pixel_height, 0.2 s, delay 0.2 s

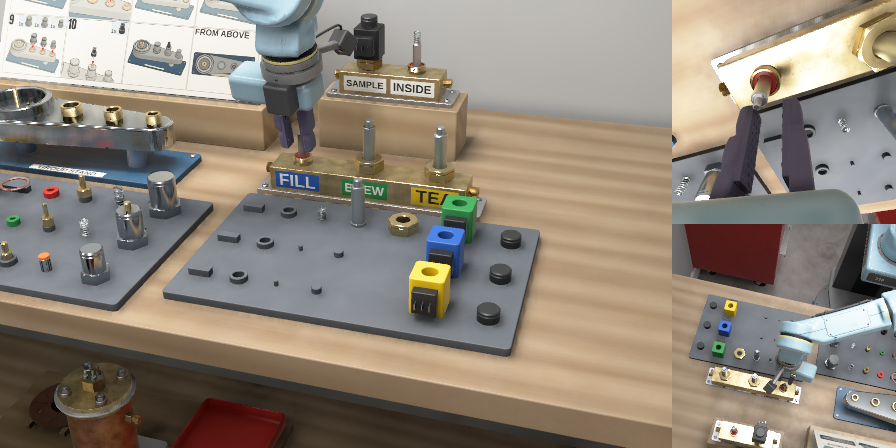R -49 421 963, 9 98 17, 89 -1 -45, 19. Camera 496, -1 49 87, 100 3 0

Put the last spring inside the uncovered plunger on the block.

R318173058509521495500
